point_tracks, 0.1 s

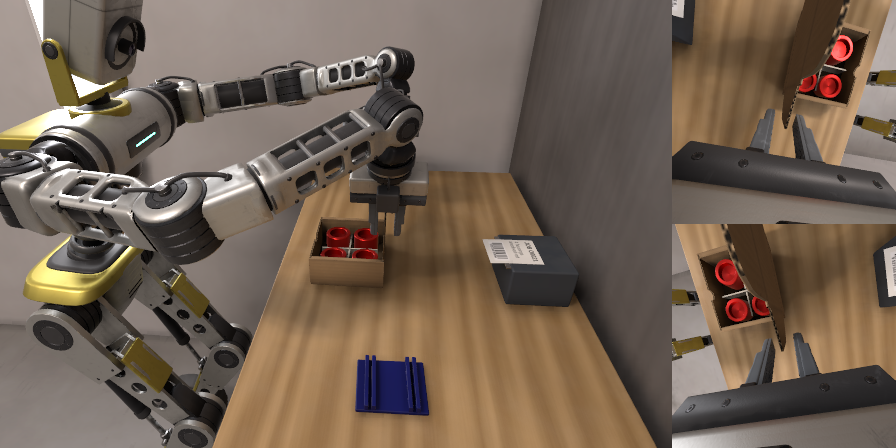R 81 4 727, 4 67 74, 99 5 -10, 26. L 107 -108 917, -3 97 24, -99 -6 10, 26. Base. Camera 533, -2 -86 -51
0: (388.3, 169.2, 0.638)
1: (370.7, 224.6, 0.729)
2: (399.2, 226.1, 0.725)
10: (390.6, 110.5, 0.888)
11: (375.9, 170.0, 0.919)
12: (398.2, 171.1, 0.915)
base: (0.000, 0.000, 0.000)

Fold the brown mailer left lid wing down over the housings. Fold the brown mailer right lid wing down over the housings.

0: (388.1, 169.2, 0.638)
1: (370.6, 224.4, 0.729)
2: (399.1, 225.8, 0.725)
10: (390.6, 110.3, 0.888)
11: (375.9, 169.9, 0.919)
12: (398.1, 170.9, 0.915)
